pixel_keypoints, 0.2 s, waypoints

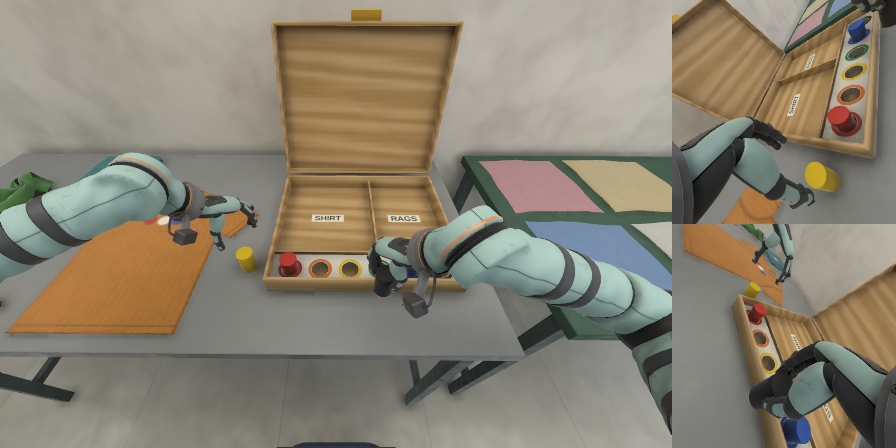R 87 93 449, 0 69 73, -55 -60 57, 30, tips 13 17 105, 18 58 105, 3 60 105. L -204 20 516, 0 69 72, -59 59 -56, 66, tips 13 0 105, 17 -79 106, 3 -79 106. Base. Head 0 35. Camera 506, 0 -69 -72

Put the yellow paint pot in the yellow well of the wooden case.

R581496532572573535559554515t502523494i499486496m500492497 L383452516385540510419499516t500500500i500500500m500500500 B500500500 E501500
